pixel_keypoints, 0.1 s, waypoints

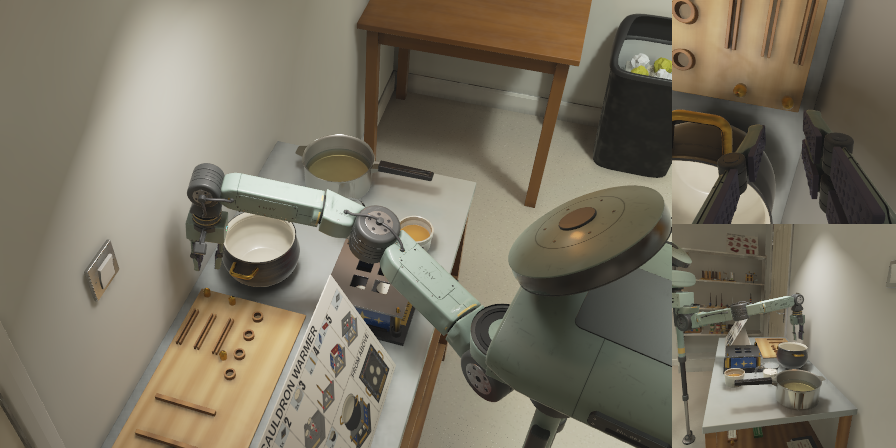R -292 83 1819, -10 66 74, -99 -14 -1, 31. Base. Camera 1506, -1 -69 -72

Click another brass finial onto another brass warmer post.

R367511509378563509356558509 B501501500
